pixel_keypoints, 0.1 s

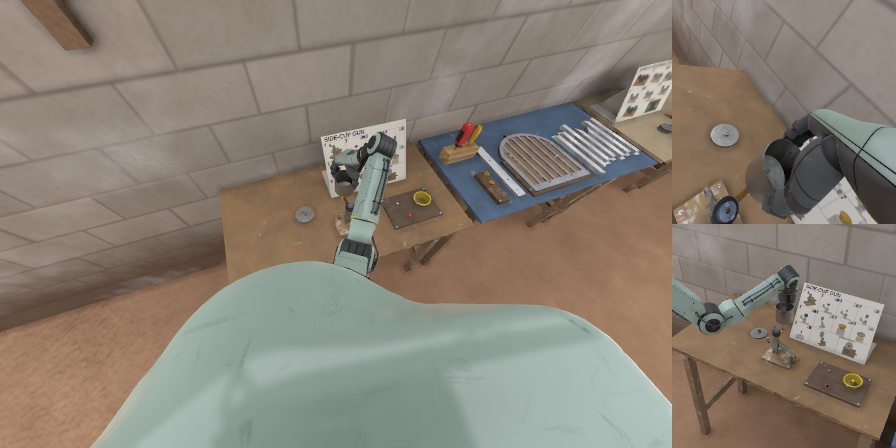R 36 -179 903, 0 50 87, -70 -62 36, 76, tips 19 8 149, 31 103 150, 8 103 150, -14 49 71. Base. Camera 942, 0 -49 -87

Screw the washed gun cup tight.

R509399500513444499504422502t501519499i499491500m500491499r500501497 B500500500
